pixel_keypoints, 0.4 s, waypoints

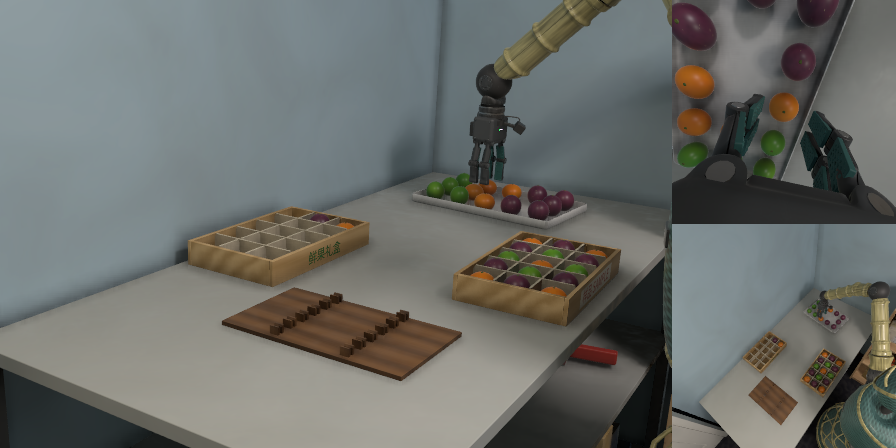R 375 -122 2089, -3 96 28, -63 20 -75, 60. Base. Camera 1321, 3 -96 -28

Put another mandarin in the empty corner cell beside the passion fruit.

R650385507 B500500500
